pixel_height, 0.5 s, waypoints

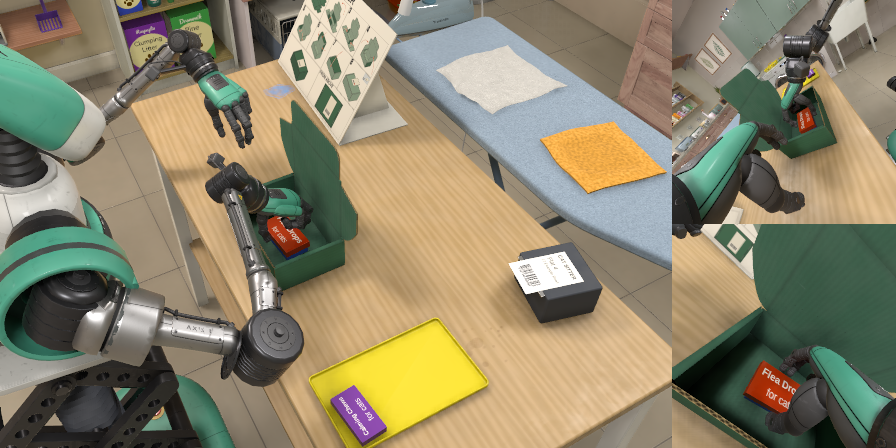R -137 988 962, 1 100 1, 84 -1 54, 63, tips 15 8 124, 24 85 125, 6 86 125, -10 40 65, -21 40 59. L -251 889 1151, 17 97 -19, -67 26 70, 73, tips 15 -3 124, 24 -91 126, 6 -91 125, -10 -40 66, -22 -39 60. Base. Camera 1026, -2 71 70, 100 3 0

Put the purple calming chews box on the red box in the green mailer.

R284216118500500500498t500501500i500499500m500499500r500500501l500499500 L232135137500500500501t500500500i500500500m500499500r499500500l500500500 B500500500
